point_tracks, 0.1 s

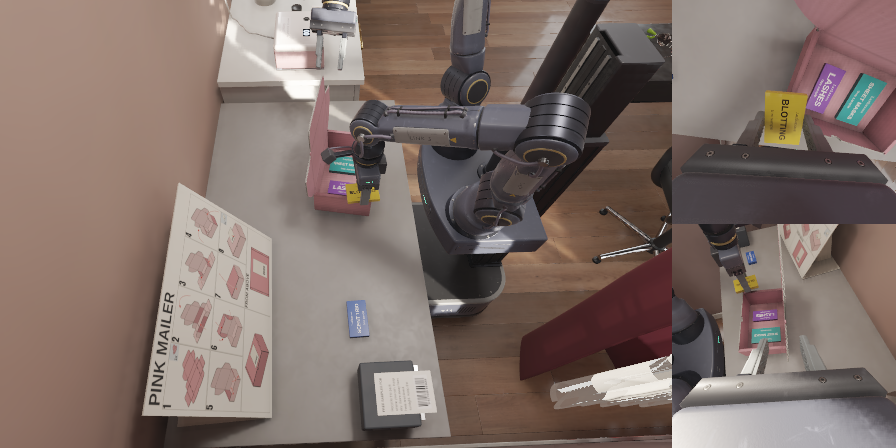R -17 -408 963, -11 96 25, -99 -13 6, 44. L 66 -84 934, -1 52 86, -11 -85 51, 53. Base. Camera 878, 1 -51 -86
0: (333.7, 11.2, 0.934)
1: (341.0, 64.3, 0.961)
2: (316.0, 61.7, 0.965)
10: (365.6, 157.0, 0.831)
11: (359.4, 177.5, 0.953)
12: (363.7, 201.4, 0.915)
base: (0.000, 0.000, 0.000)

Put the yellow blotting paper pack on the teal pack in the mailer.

10: (360.7, 137.8, 0.861)
11: (356.6, 160.7, 0.982)
12: (357.9, 181.5, 0.947)
